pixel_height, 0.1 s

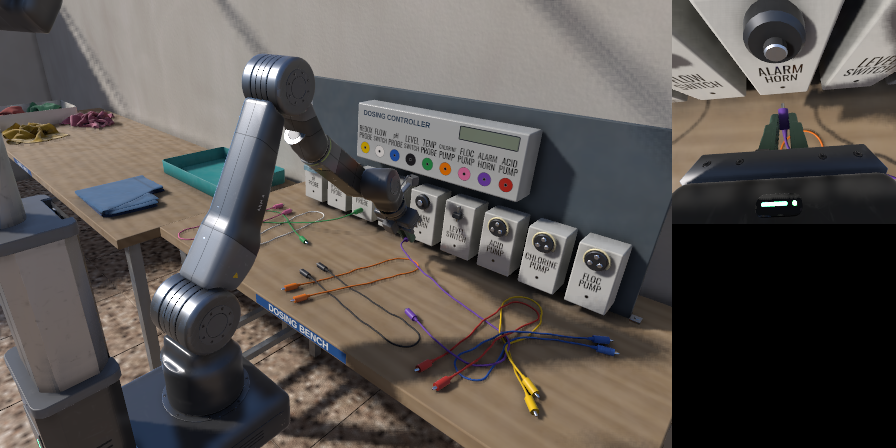R 204 552 1096, 41 81 42, 71 0 -70, 13. Base. Camera 615, 1 43 90, 100 -1 0

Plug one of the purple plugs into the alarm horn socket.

R408235063500500500487 B500500500
